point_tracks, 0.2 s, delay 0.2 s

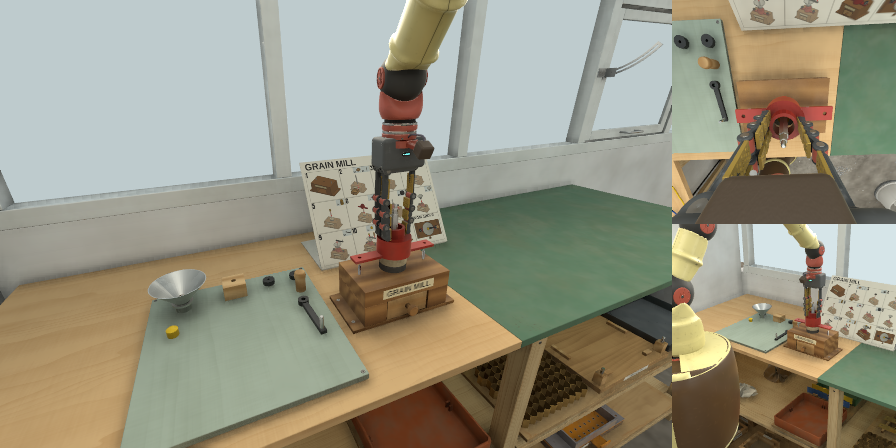R 121 4 647, 3 93 37, 92 -17 35, 41. Base. Camera 428, -2 -92 -38
0: (396.6, 167.0, 0.603)
1: (380.8, 227.4, 0.637)
2: (406.4, 222.4, 0.658)
base: (0.000, 0.000, 0.000)

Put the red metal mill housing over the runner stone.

0: (395.9, 172.0, 0.607)
1: (382.3, 231.3, 0.643)
2: (403.7, 227.0, 0.661)
